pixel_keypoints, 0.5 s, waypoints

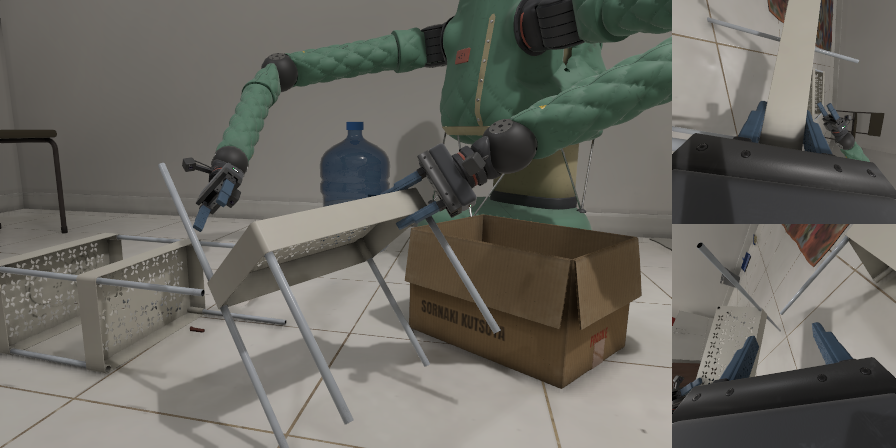R -262 -23 1022, -2 59 -81, -67 59 45, 76. L 100 -25 824, -87 49 11, -44 -85 28, 46. Camera 461, -1 -98 -19

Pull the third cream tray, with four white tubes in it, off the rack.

R391446484392461477370510477 L636436475561457480574503487
